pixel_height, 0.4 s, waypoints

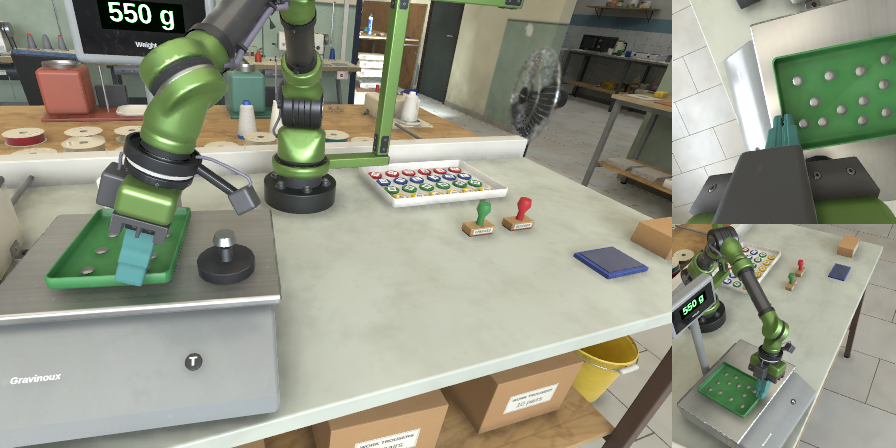R -207 274 354, -35 94 -7, -18 1 98, 2. Camera 412, 4 49 87, 100 -7 0

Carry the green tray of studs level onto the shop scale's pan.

R134277127501500500498
